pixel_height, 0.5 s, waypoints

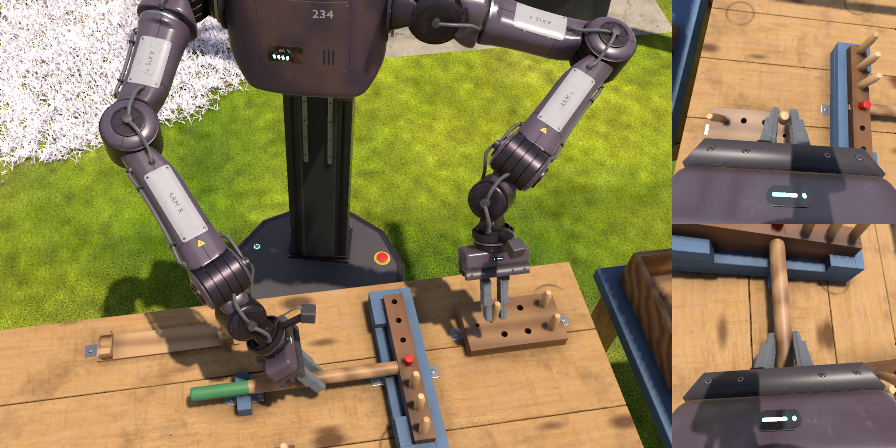R -18 1208 567, 57 81 -14, 14 -26 -96, 23. L 292 1132 657, 9 80 -60, -99 0 -15, 15. Camera 1250, 1 80 60, 100 -1 0

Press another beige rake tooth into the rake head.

R316377042500500500477 L426321115500500500485
